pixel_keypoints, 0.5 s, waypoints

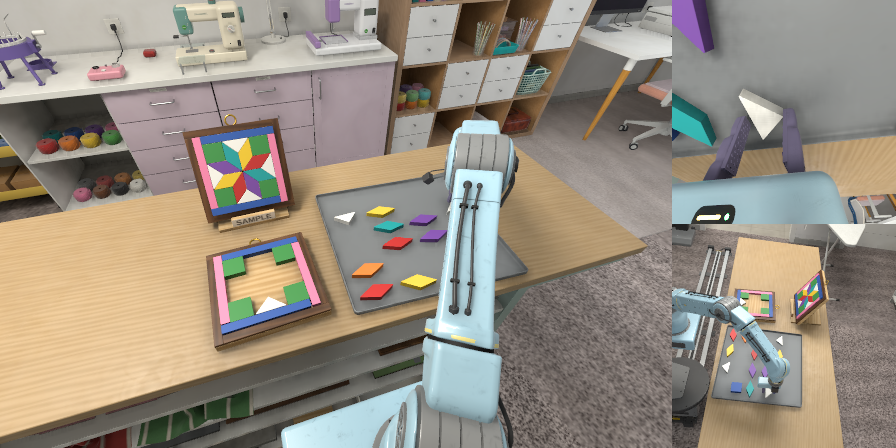R 347 -73 951, 0 71 71, -30 -68 67, 40. Base. Head -17 45. Camera 1506, 0 -71 -71

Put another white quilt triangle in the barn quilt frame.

R625412500619469505610455495 B500500500
